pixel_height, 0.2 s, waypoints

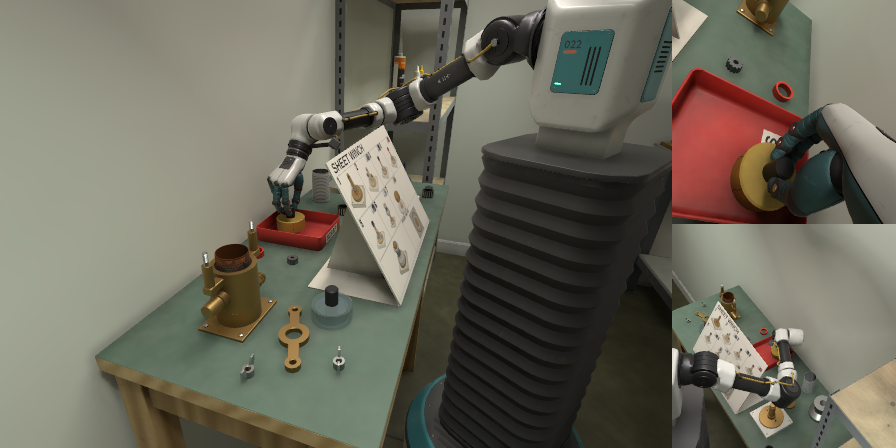R -120 373 915, 0 100 0, -54 0 -84, 15, tips 13 30 124, 23 60 126, 5 60 125, -10 43 56, -22 42 50. Base. Camera 434, 0 41 91, 100 -1 0

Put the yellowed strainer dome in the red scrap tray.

R289209057500500500486t503532487i498481492m501486493r499500500l501499500 B500500500
